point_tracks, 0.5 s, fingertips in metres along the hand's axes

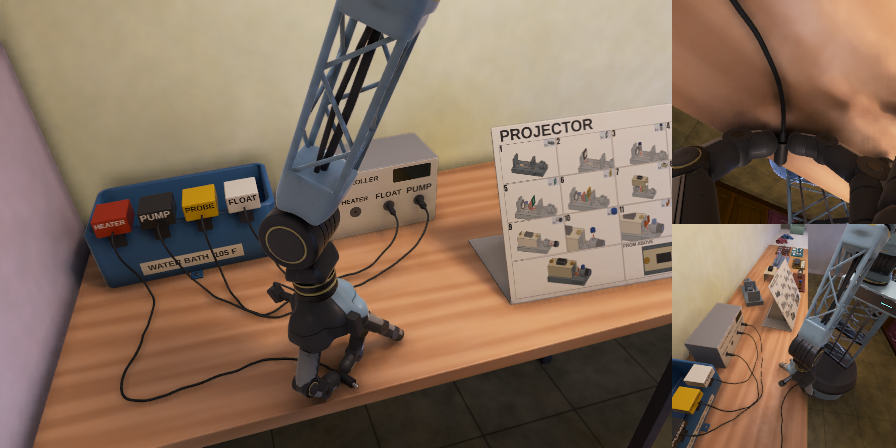R 7 235 743, 19 84 51, 62 -51 60, 8, tips 0 -18 157, 30 119 162, 0 13 159, -30 114 166. Camera 617, -7 -82 -56
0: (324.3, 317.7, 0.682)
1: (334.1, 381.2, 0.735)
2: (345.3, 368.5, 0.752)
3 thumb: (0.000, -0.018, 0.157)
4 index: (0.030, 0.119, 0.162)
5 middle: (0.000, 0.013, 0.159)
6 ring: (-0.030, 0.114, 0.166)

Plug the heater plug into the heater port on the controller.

0: (324.0, 307.9, 0.676)
1: (335.4, 370.9, 0.731)
2: (343.4, 362.0, 0.743)
3 thumb: (0.000, -0.004, 0.149)
4 index: (0.030, 0.108, 0.169)
5 middle: (0.000, -0.009, 0.145)
6 ring: (-0.030, 0.108, 0.170)
